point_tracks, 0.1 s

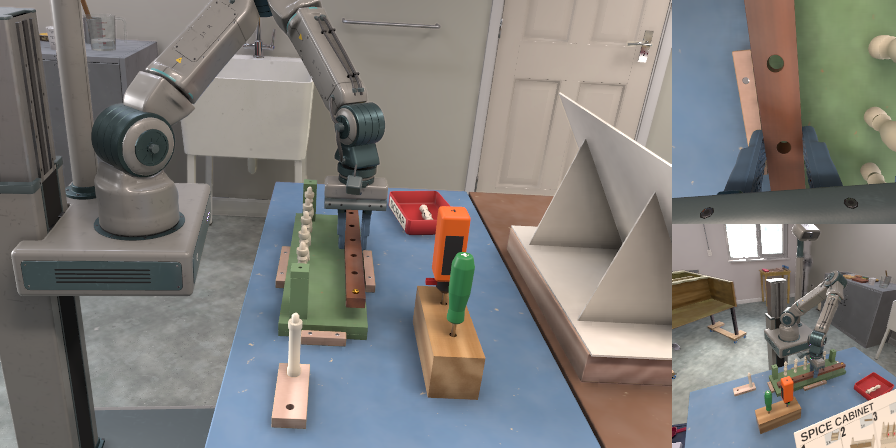R 31 33 1155, -4 91 40, -100 -4 -2, 30. Base. Camera 563, 5 -91 -41
0: (355.3, 180.1, 1.106)
1: (364.9, 241.2, 1.155)
2: (338.4, 240.2, 1.155)
base: (0.000, 0.000, 0.000)

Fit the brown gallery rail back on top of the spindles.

0: (354.8, 153.8, 1.086)
1: (356.4, 216.8, 1.135)
2: (345.5, 216.4, 1.135)
